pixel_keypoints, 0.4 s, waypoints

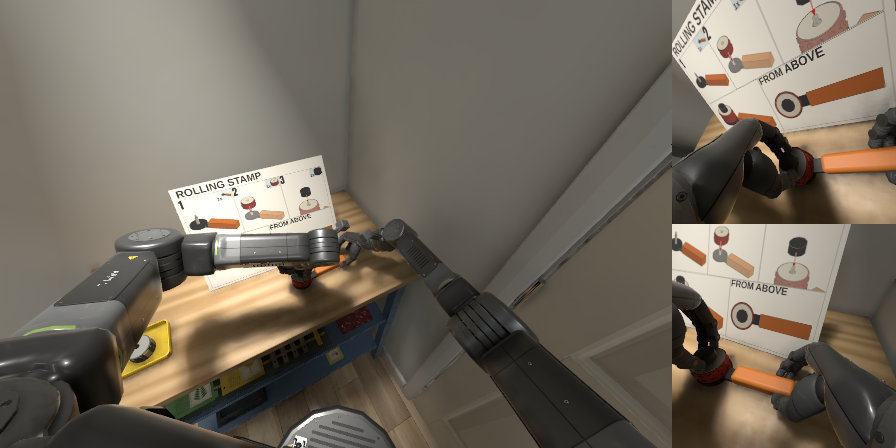R 11 113 788, -50 77 40, -47 -63 62, 22, tips 15 28 124, 23 66 125, 6 66 125, -11 43 56, -22 42 50. L -102 135 717, 0 70 71, 80 42 -42, 23, tips 15 -28 124, 24 -66 125, 6 -65 125, -10 -40 65, -22 -39 59. Base. Camera 660, 0 -70 -71

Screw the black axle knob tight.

R523509499505557505500548494t503528489i498485495m500487495r500499500l500500500 L459528501465573503462564499t502477492i498514496m500512495r500500496l501499496 B500500500
